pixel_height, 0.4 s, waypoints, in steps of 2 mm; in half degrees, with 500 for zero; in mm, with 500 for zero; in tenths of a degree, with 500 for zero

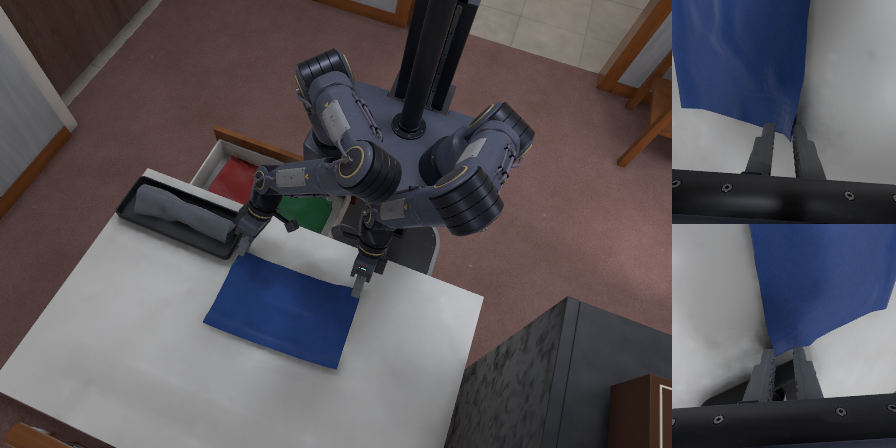R -183 1110 518, -37 85 -37, -32 -49 -81, 18. L 104 1110 412, -18 87 -46, 32 50 81, 18. Base. Camera 1940, 4 88 47, 100 -5 0

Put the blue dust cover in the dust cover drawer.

R246240422512500495504 L362282422512500494504 B500500500
